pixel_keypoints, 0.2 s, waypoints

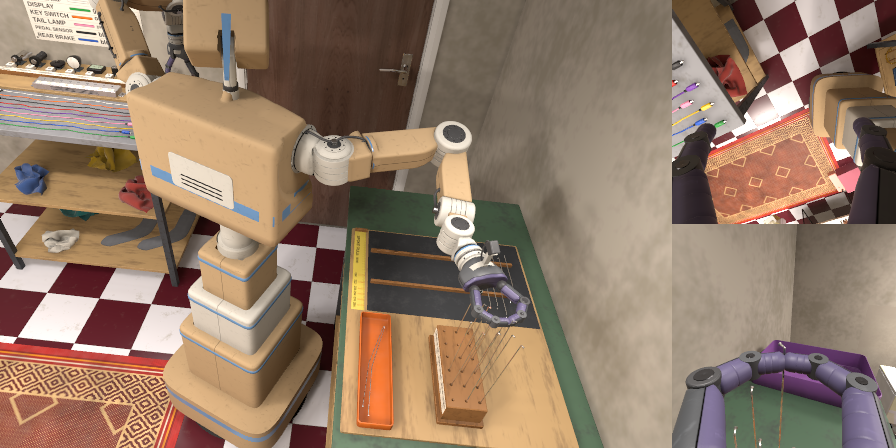R 313 182 825, 25 67 -70, -96 11 -24, 0, tips 0 -6 129, 0 6 130. L -534 -495 1627, -9 73 68, 88 37 -29, 126, tips 0 75 146, 0 -74 147. Base. Camera 1030, 9 -73 -68

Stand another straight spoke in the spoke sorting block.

R640579506t500502499i500495496 L343239500 B500500500
